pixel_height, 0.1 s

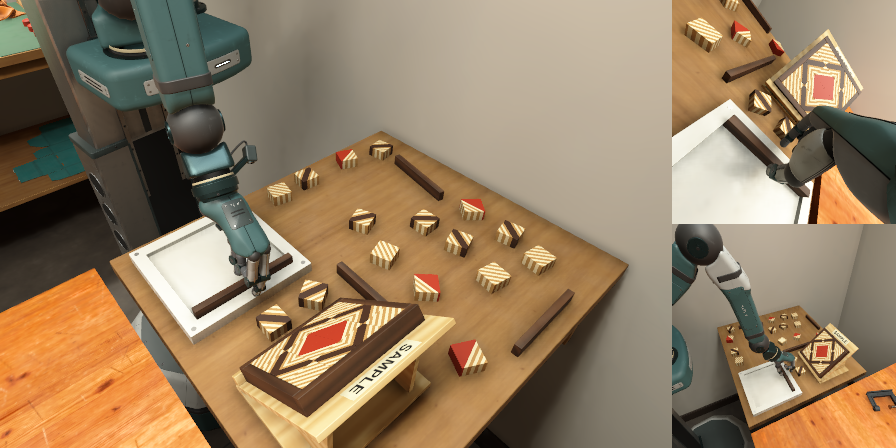R -138 531 471, -14 99 -5, 64 5 -76, 18, tips 15 25 124, 15 75 126, 6 43 74. Base. Camera 575, 0 67 75, 100 0 0

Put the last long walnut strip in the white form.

R261269063503479512493t501502500i501493499m500500500 B500500500
